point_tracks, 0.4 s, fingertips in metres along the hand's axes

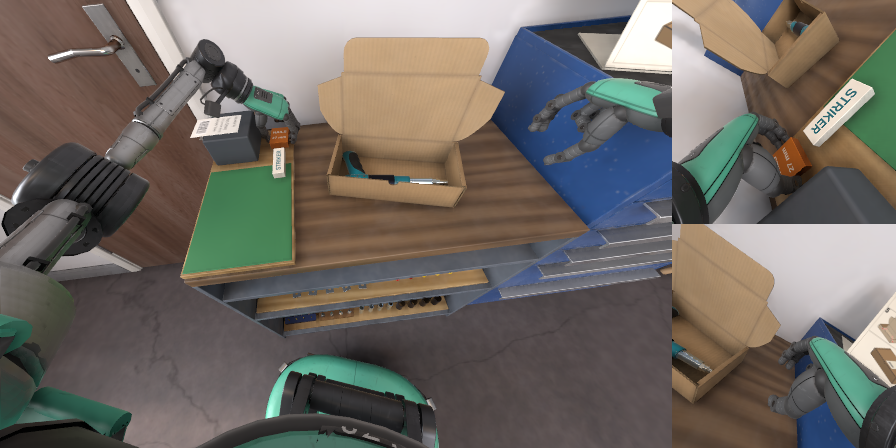R 358 -141 379, -10 28 96, -3 -96 28, 50, tips 15 15 124, 24 79 126, 7 80 125, -10 40 66, -22 39 59. L -147 -239 620, 5 38 92, -100 3 4, 47, tips 16 -8 124, 24 -73 125, 7 -67 126, -9 -40 59, -21 -39 54. Base. Head 12 42. Camera 1178, -5 -56 -83
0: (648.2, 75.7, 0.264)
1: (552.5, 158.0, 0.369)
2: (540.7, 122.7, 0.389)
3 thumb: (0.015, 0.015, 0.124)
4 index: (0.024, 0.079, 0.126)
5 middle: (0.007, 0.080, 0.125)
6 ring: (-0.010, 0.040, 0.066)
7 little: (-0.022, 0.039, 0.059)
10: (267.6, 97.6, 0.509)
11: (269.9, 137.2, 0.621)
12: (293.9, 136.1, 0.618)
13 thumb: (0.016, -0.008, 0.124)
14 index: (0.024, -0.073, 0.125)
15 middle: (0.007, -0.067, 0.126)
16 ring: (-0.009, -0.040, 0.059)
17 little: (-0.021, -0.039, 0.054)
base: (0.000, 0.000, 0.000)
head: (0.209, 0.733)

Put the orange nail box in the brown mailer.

0: (647.9, 75.5, 0.264)
1: (552.3, 158.0, 0.369)
2: (540.4, 122.6, 0.389)
4 index: (0.024, 0.080, 0.126)
7 little: (-0.022, 0.039, 0.060)
10: (267.3, 95.3, 0.505)
11: (272.4, 135.4, 0.617)
12: (290.7, 134.6, 0.615)
13 thumb: (0.014, -0.025, 0.123)
14 index: (0.023, -0.064, 0.123)
15 middle: (0.006, -0.055, 0.121)
16 ring: (-0.009, -0.041, 0.057)
17 little: (-0.021, -0.040, 0.052)
